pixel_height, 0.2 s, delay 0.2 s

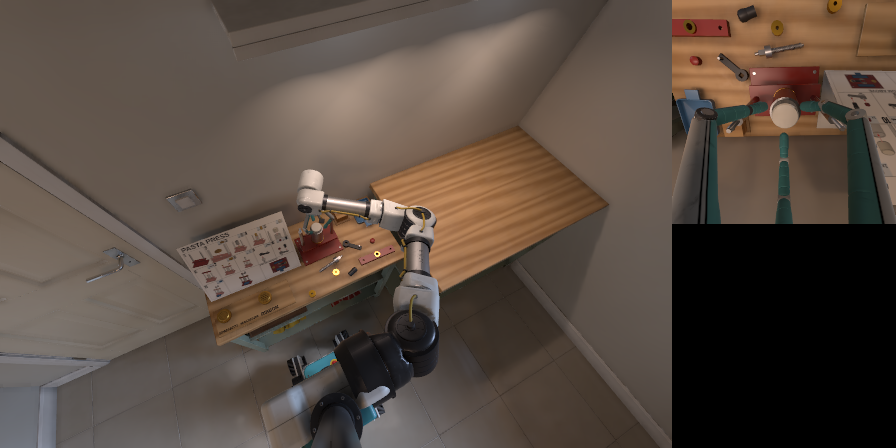R -86 1016 559, 0 100 0, -99 0 10, 57, tips 0 -35 199, 30 17 200, -30 17 199. Camera 1211, 0 87 49, 100 0 0

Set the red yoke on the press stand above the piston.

R328230225500535500507t500497500i503502500m497502500
